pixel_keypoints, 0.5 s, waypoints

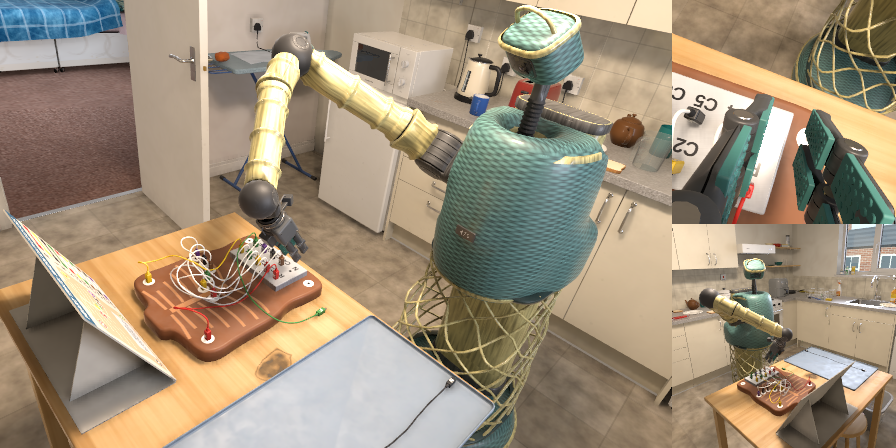R -111 63 1243, 26 51 82, 76 42 -50, 28. Base. Camera 846, 12 -85 -51

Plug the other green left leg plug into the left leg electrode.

R450600444470584453487600450 B500500500
